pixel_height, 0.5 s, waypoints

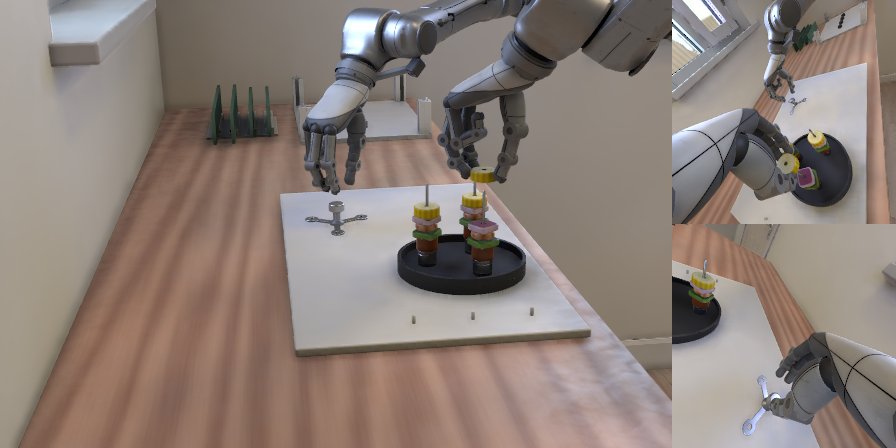R -6 389 1345, 1 100 0, -65 0 -76, 31, tips 15 27 134, 26 74 135, 7 74 135, -11 44 71. L 175 310 1107, 0 100 0, 76 0 -65, 27, tips 15 -28 134, 26 -71 136, 6 -72 135, -11 -46 60. Base. Camera 473, -1 32 95, 100 3 0

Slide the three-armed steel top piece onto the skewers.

R336180080501500500501t500500500i500501500m500501500r500500499 L484167163500500500485t500490498i498504499m501504499r500500501 B500500500
